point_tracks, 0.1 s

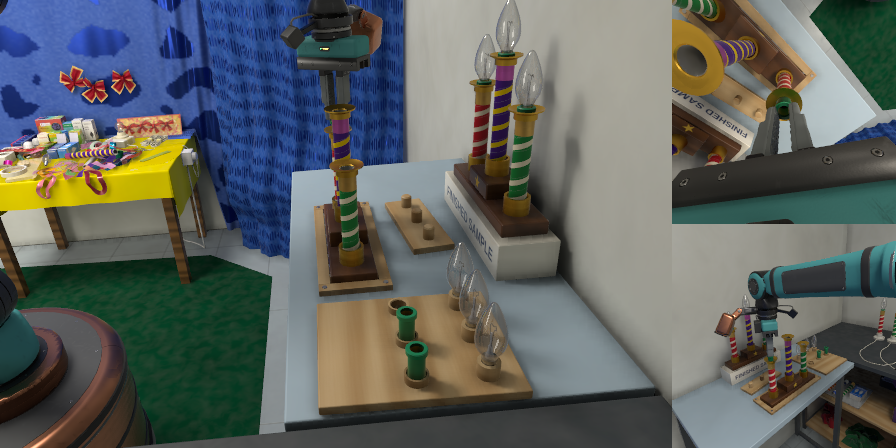R 2 -189 872, 7 89 45, -86 -17 47, 14. Camera 430, -6 -89 -45
0: (330.8, 36.5, 0.818)
1: (344.7, 112.0, 0.864)
2: (327.3, 110.6, 0.880)

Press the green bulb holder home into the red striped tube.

0: (331.7, 47.9, 0.826)
1: (345.2, 122.2, 0.872)
2: (327.9, 120.6, 0.888)
